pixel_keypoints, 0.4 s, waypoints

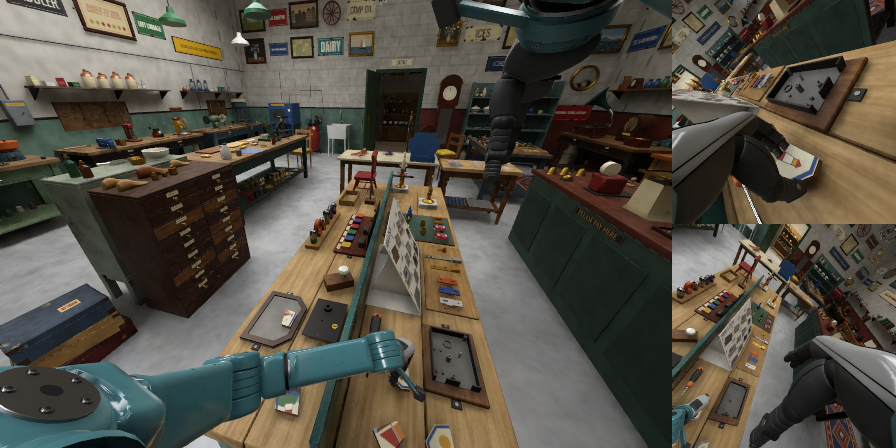R 209 -81 311, 0 88 47, 55 -39 74, 96, tips 15 -12 123, 21 106 124, 4 106 125. L 169 394 633, 0 88 47, -61 37 -70, 44, tips 15 -14 124, 21 -75 125, 4 -71 125. Base. Camera 663, 0 -88 -47

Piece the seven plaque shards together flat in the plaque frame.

L569653461559711471567689458t501486498i500510498m500505498
